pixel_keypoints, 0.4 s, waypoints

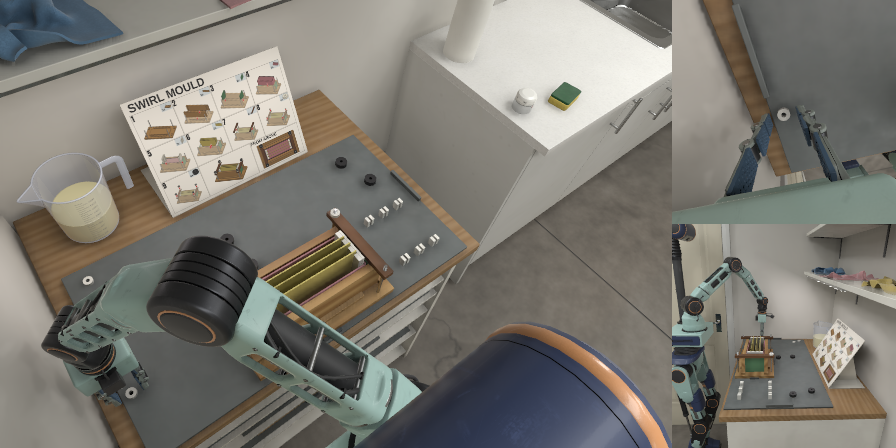R -411 325 970, -6 57 82, 80 -46 38, 44. Base. Camera 1052, 8 -57 -82

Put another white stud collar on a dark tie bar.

R275717511278760510308733510 B500500500
